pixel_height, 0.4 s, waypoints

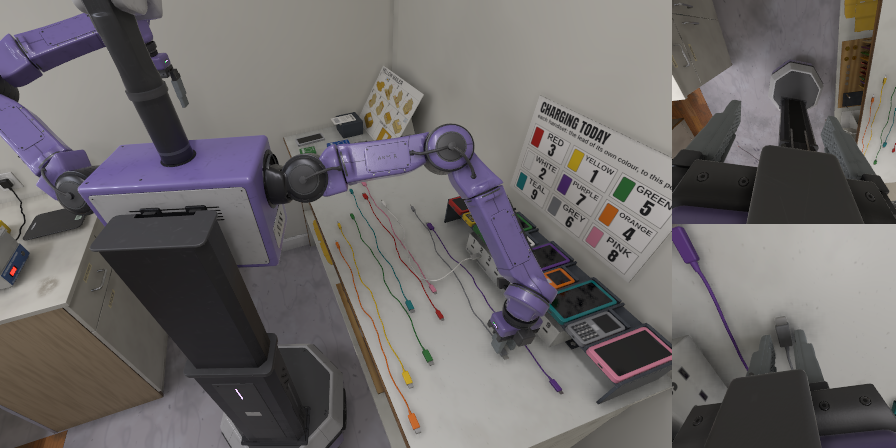R 343 799 399, 0 100 0, -98 0 -21, 25. L -508 340 918, 0 100 0, 100 0 -2, 94. Base. Camera 828, -6 67 74, 100 9 0

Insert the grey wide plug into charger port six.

R501346014500500500500 L165102488 B500500500
